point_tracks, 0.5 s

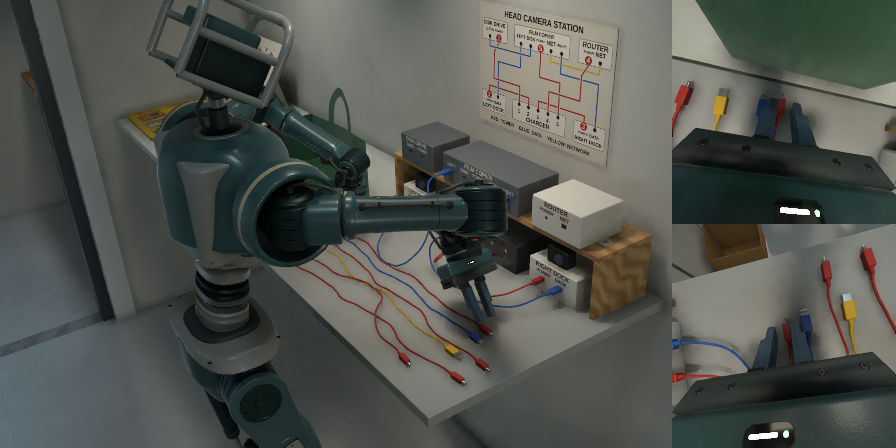R 302 182 1513, 36 93 -6, -86 30 -42, 20. L 0 -39 1978, -21 52 83, 86 -30 41, 20. Base. Camera 933, -9 -88 -46
0: (461.3, 257.2, 1.520)
1: (490.3, 308.7, 1.521)
2: (475.4, 315.5, 1.504)
10: (345.3, 183.3, 1.879)
11: (341.5, 206.3, 1.986)
12: (328.8, 210.6, 1.970)
base: (0.000, 0.000, 0.000)

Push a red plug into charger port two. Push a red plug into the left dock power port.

0: (460.3, 261.2, 1.525)
1: (489.6, 312.6, 1.525)
2: (474.6, 319.4, 1.508)
10: (345.8, 187.7, 1.884)
11: (341.9, 210.4, 1.992)
12: (329.2, 214.7, 1.976)
